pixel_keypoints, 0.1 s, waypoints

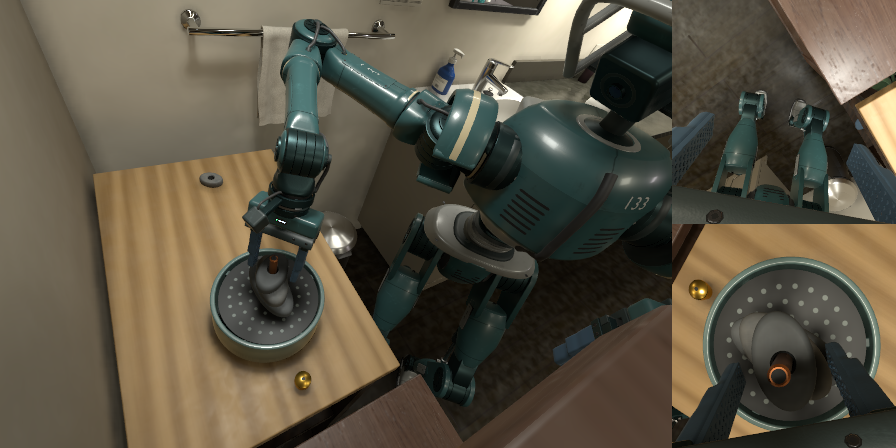R -106 72 562, -28 82 50, -94 -34 5, 67. L 347 189 413, -20 65 73, -93 -37 7, 110. Base. Camera 640, 20 -65 -73

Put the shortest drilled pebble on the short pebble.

R469398425470518421425481442 L862666499 B500500500
